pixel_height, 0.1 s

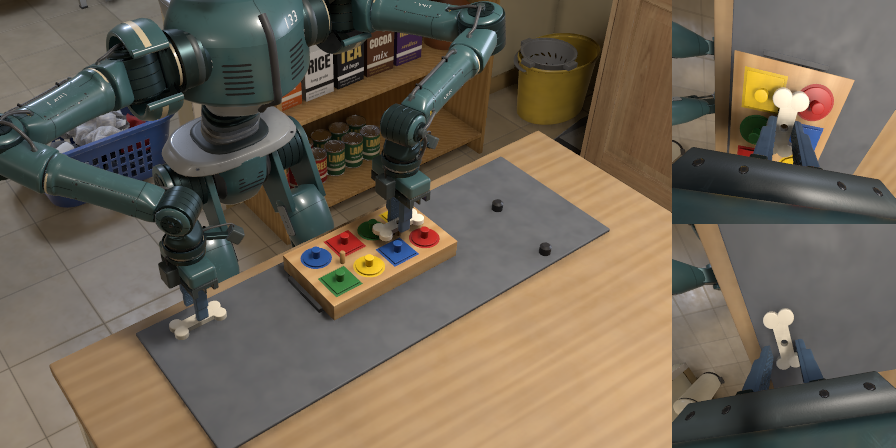R -255 1025 992, 0 100 0, 59 0 -81, 33. L 99 996 1174, 0 100 0, 58 0 -82, 21. Base. Camera 1073, -1 65 76, 100 2 0

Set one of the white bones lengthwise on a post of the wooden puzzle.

R195306044 L398221075500500500490 B500500500
